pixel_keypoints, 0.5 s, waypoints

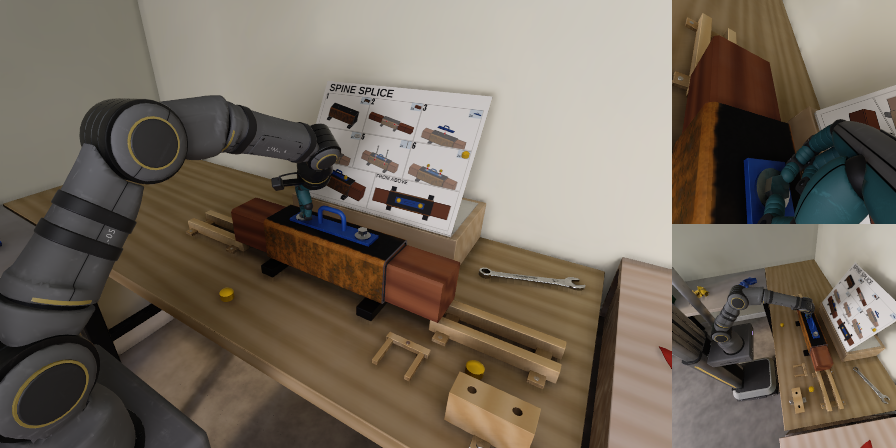R -68 -17 853, 1 88 48, -26 -46 85, 6, tips 14 25 90, 15 52 91, 5 36 61. Base. Camera 1348, -2 -88 -48

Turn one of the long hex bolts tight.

R466408497466488503472483491t501508498i501494498m500500495 B500500500
